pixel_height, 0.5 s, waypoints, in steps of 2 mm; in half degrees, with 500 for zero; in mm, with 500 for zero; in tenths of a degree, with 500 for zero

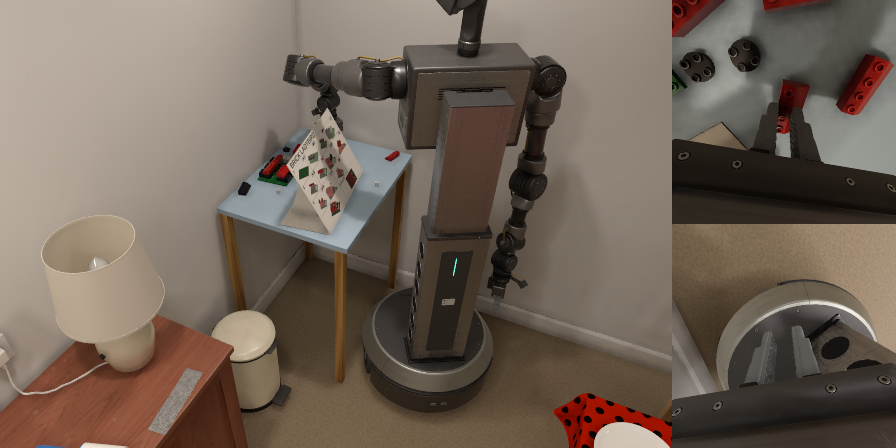R 628 1591 1443, 1 99 -16, -38 -15 -91, 20. L -30 1205 1987, 0 100 0, 87 0 49, 15. Base. Camera 2042, 0 63 77, 100 0 0

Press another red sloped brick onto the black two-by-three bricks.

R496303225 L328147415500500500485 B500500500
